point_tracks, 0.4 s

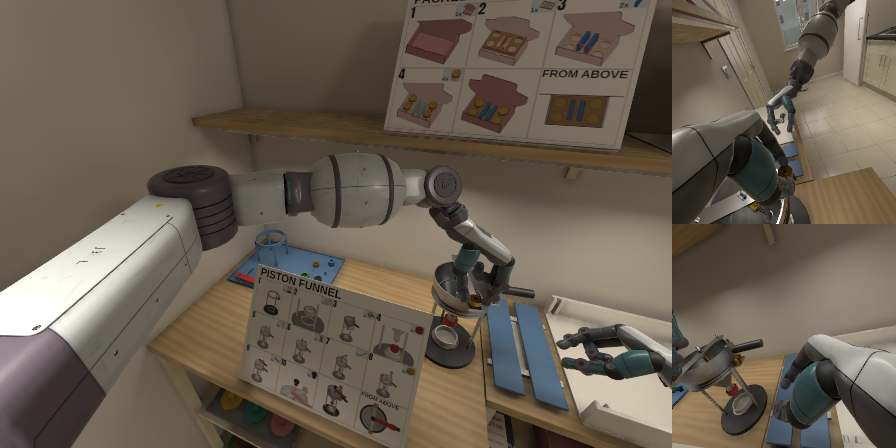R 492 272 554, -68 37 63, 46 -46 76, 10, tips 21 37 153, 23 80 154, 8 54 93. L 302 154 564, -3 96 29, -98 -9 20, 9, tips 22 -36 153, 24 -77 155, 8 -54 81. Base. Camera 696, 0 -85 -52
0: (651.6, 348.5, 0.478)
1: (571.0, 358.7, 0.543)
2: (567.9, 346.7, 0.565)
3: (0.021, 0.037, 0.153)
4: (0.023, 0.080, 0.154)
5: (0.008, 0.054, 0.093)
10: (487.6, 242.5, 0.529)
11: (469.1, 294.1, 0.567)
12: (483.9, 296.1, 0.561)
13: (0.022, -0.036, 0.153)
14: (0.024, -0.077, 0.155)
15: (0.008, -0.054, 0.081)
base: (0.000, 0.000, 0.000)

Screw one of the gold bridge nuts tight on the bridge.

0: (651.7, 348.5, 0.478)
1: (571.0, 358.7, 0.543)
2: (567.9, 346.7, 0.565)
3: (0.021, 0.036, 0.153)
10: (495.1, 244.0, 0.525)
11: (472.2, 293.6, 0.567)
12: (482.5, 297.5, 0.557)
13: (0.022, -0.041, 0.152)
14: (0.024, -0.073, 0.154)
